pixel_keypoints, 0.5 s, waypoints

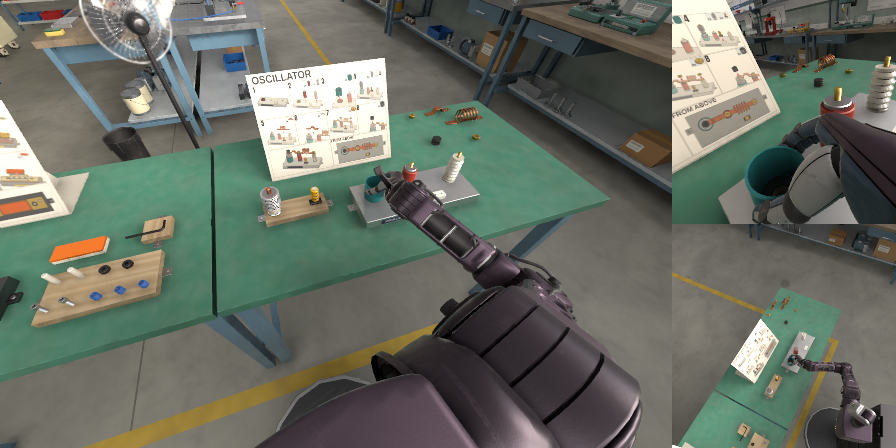R 113 -108 699, -54 2 84, 68 -57 45, 51, tips 13 5 105, 20 69 105, 5 69 105, -9 36 47, -18 35 42. Base. Head -32 52. Camera 1400, 0 -61 -79

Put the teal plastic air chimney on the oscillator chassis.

R572434513532453516545437506t501521498i499489499m500489498r500500500l500500500 B500500500
